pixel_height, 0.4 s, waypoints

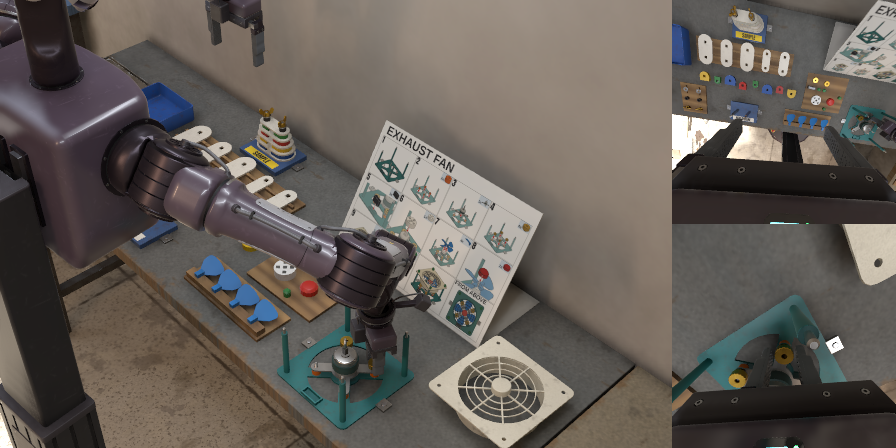R 62 1412 1241, 0 100 0, 27 0 -96, 31. L -202 985 1673, 0 100 0, 73 0 -68, 110. Base. Camera 1452, -1 65 76, 100 1 0

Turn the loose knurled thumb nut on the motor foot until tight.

R374360040500444500490 L236048467500500500500 B500500500
